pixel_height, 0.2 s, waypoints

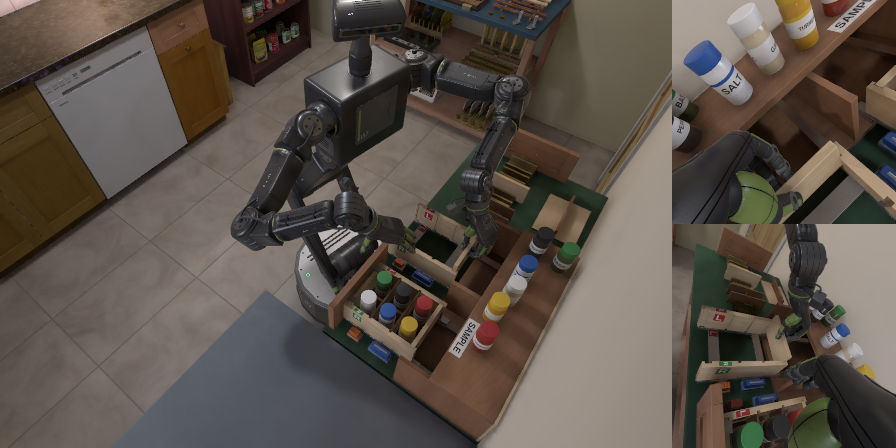R 123 949 657, 0 100 1, 98 0 22, 96, tips 15 -12 123, 21 106 124, 4 106 125, -13 107 122, -28 104 102. L 380 1075 729, -19 98 7, -63 -18 75, 5, tips 19 -36 125, 22 -58 122, 2 -54 122, -10 -40 66, -21 -39 60. Base. Camera 1213, 0 79 61, 100 1 0

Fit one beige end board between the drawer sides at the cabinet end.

R385245264500500500500 L466252115500500500495t501469486i498514493m502511494r500500500l500500500
